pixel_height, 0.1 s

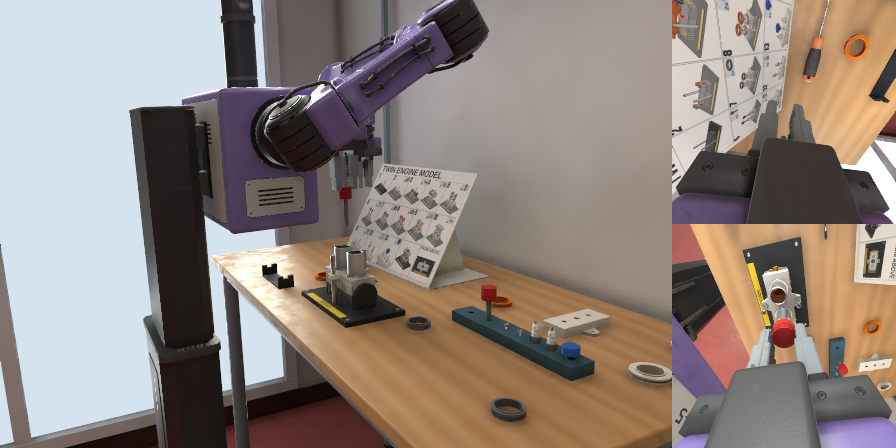R 14 147 1200, 1 100 -1, 91 -1 42, 27. L 69 185 1514, 0 100 0, -91 0 -40, 18. Base. Camera 416, -1 19 98, 100 4 0

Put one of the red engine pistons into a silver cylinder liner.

R340215197501500501473 L363182230 B500500500
